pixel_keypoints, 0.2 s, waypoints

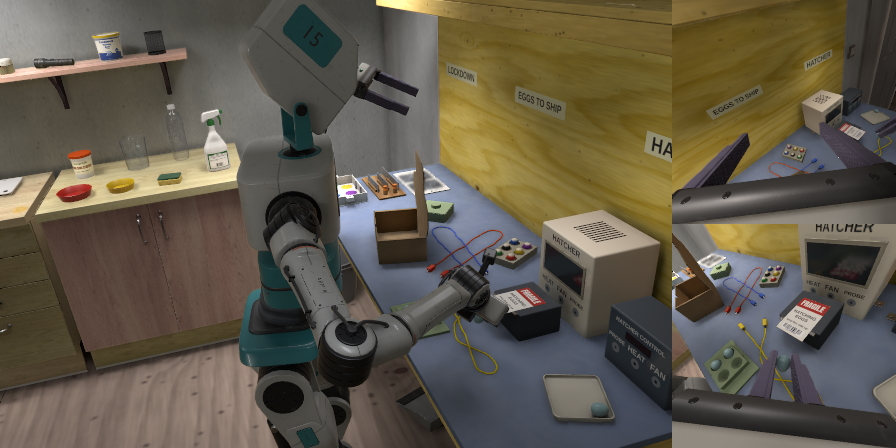R 331 200 1283, 32 33 89, 75 48 -45, 25. L 199 -338 1546, 91 41 -6, -29 54 -79, 128. Base. Camera 859, -9 -90 -43

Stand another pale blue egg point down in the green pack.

R615618532613615531628623537 L531289500 B500500500
